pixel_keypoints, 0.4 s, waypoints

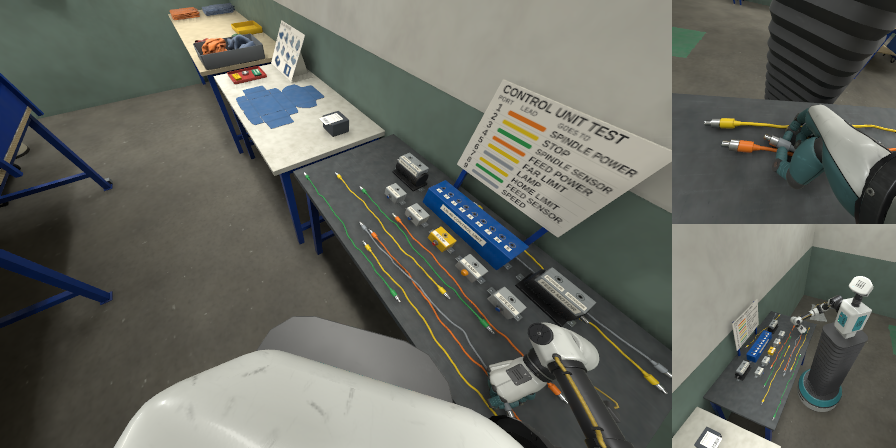R 425 460 569, 11 85 51, -99 15 -4, 2, tips 20 34 106, 18 58 107, 7 44 64, -10 41 57, -22 41 52. Base. Head 15 54. Camera 731, 0 -58 -81

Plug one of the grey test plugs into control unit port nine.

R682733482670768483665770484t501520488i504480487m500501499r500501499l500501499 B500500500
